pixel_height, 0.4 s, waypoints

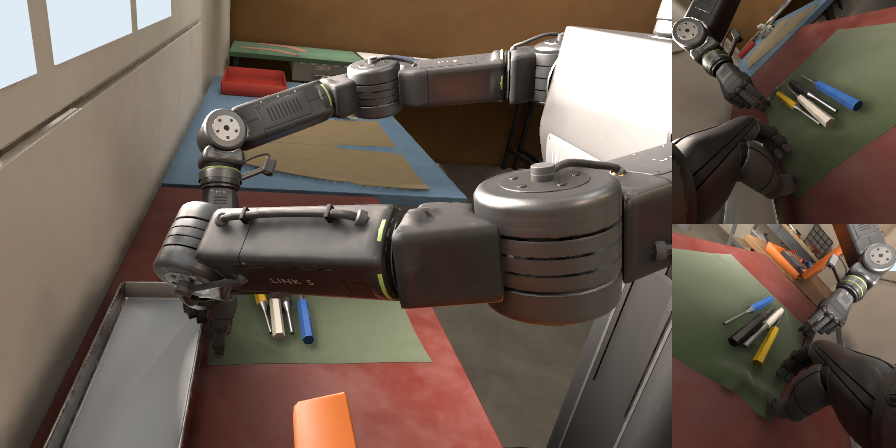R -127 408 692, 1 100 0, 16 0 -99, 28, tips 12 19 105, 20 60 105, 5 60 105, -8 34 55, -18 33 50. L -102 408 514, 1 100 0, 16 0 -99, 28, tips 12 -19 104, 20 -60 105, 5 -59 105, -8 -34 56, -18 -33 50. Base. Camera 425, 4 42 91, 99 -10 0

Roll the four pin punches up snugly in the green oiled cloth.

R227268009500500500501t500500500m500501500r500500500l501500500 L219342009500500500500t500500500i500501500m500500500r500500500l500500500 B500500500
